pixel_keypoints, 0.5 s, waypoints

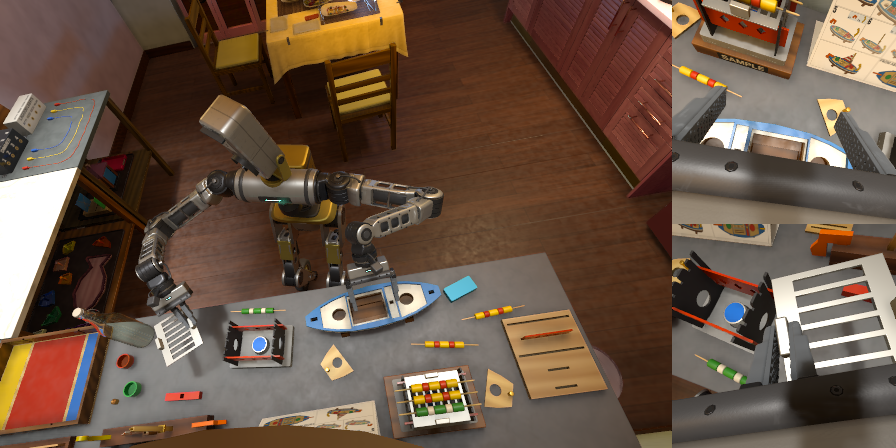R -465 314 1076, 49 84 24, -83 53 -17, 11. L 113 219 960, 24 94 26, -97 24 3, 110. Base. Camera 1226, -15 -51 -85

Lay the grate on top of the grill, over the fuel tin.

R350612477386634493382643490 L529556500 B500500500
